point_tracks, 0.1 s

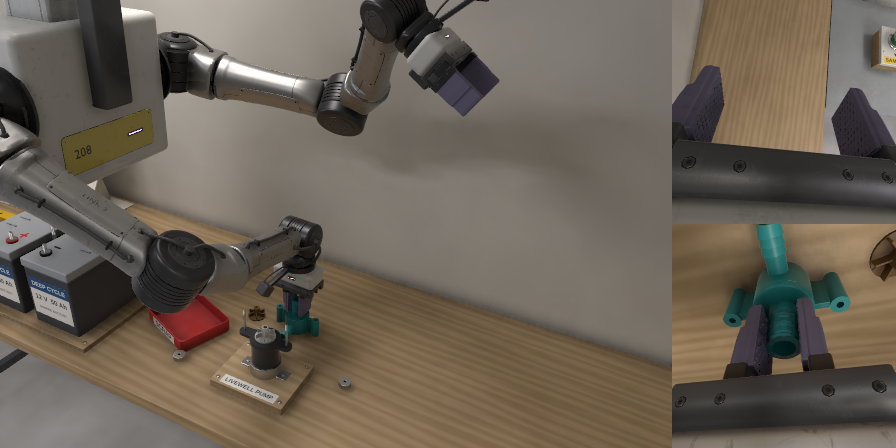R -83 177 1223, -5 88 48, -88 -27 40, 24. L 205 -191 818, 70 71 -3, -45 41 -80, 94. Base. Camera 808, 5 -88 -48
0: (298.0, 257.6, 1.166)
1: (305.4, 307.6, 1.214)
2: (288.2, 300.9, 1.232)
10: (417.4, 33.9, 0.821)
11: (465.6, 100.8, 0.773)
12: (484.9, 83.3, 0.863)
base: (0.000, 0.000, 0.000)

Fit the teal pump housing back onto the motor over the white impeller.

0: (298.0, 254.7, 1.162)
1: (300.7, 303.1, 1.216)
2: (292.9, 300.1, 1.224)
